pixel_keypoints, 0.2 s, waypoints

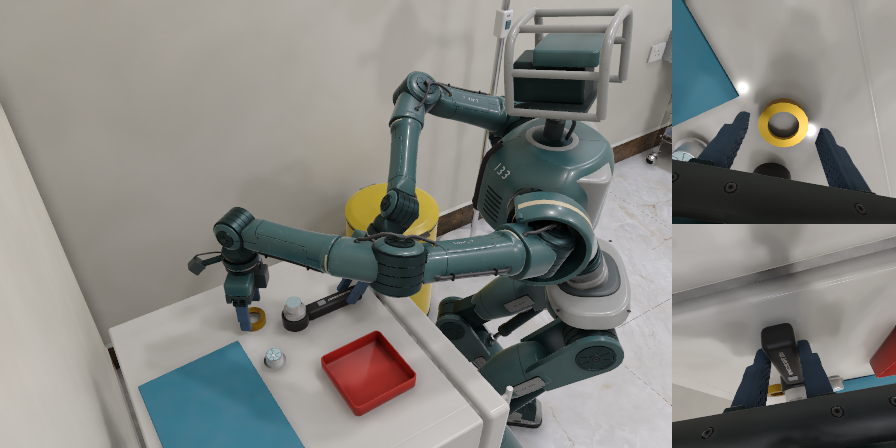R 25 141 1216, -48 82 30, 48 54 -69, 30. L -171 172 1173, 4 79 62, 10 -62 78, 70. Base. Camera 892, -3 -78 -62

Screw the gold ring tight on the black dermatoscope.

R540530500507592496515608504 L407569508419611508411660508 B500500500
